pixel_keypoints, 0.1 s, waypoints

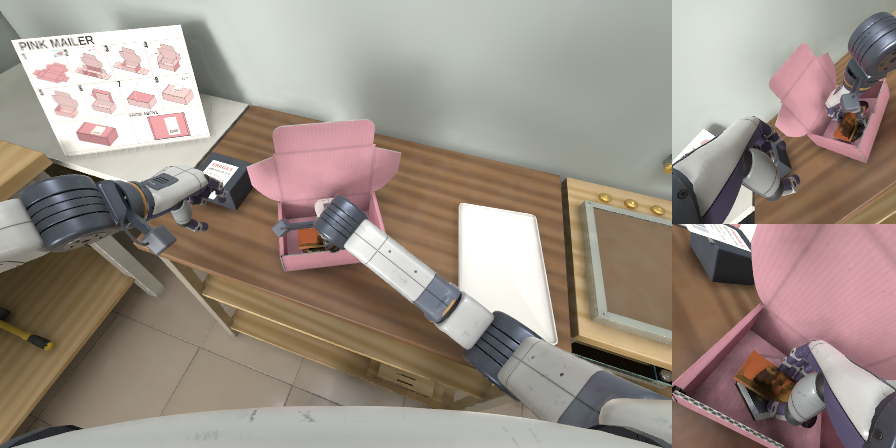R -23 23 750, -1 56 83, -14 -82 56, 45, tips 15 15 124, 21 75 126, 4 75 126, -13 74 122, -28 71 109. L -224 -23 574, 12 37 92, -44 85 -29, 28, tips 15 -17 124, 15 -76 126, 6 -44 75, -10 -41 65, -22 -39 60. Base. Head 0 55. Camera 657, 0 -58 -81

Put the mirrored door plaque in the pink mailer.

R488466500491526505488500495t501500500i500499500m500499500r500499500l500500500 L336430500367498499384461501t500501501i500501500m499500501r500500500l500500500 B500500500 E498500
